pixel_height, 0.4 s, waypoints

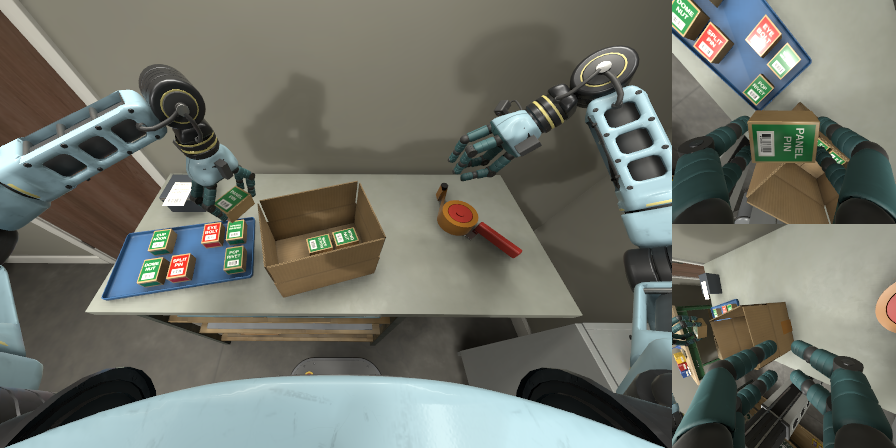R 273 332 384, -62 79 0, 79 62 0, 14, tips 19 -15 131, 19 15 131, -19 15 131, -19 -15 131. L -232 381 331, 0 100 0, 56 0 83, 65, tips 19 40 131, 19 -41 131, -19 -41 131, -19 40 131. Base. Head 0 55. Camera 615, 0 82 57, 100 0 0

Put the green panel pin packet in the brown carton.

R460166283500500500501t500500500i500500500m500500500r500500500 L309210239500556500485t500492500i500512499m500512499r500489499 B500500500
